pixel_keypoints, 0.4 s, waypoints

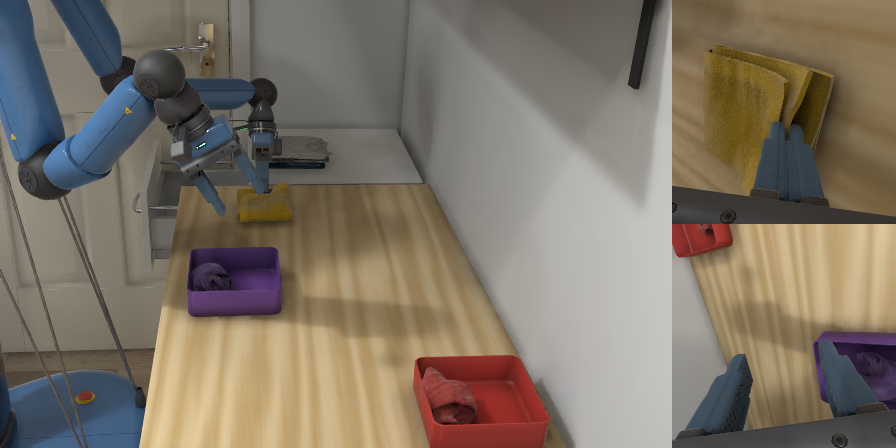R -154 -45 1326, 47 77 42, -88 47 12, 59. L -172 -84 1961, 2 100 -7, -11 7 99, 3. Base. Camera 1590, 3 -90 -43

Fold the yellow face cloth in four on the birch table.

R361363500 L426369503426445500426444504 B500500500
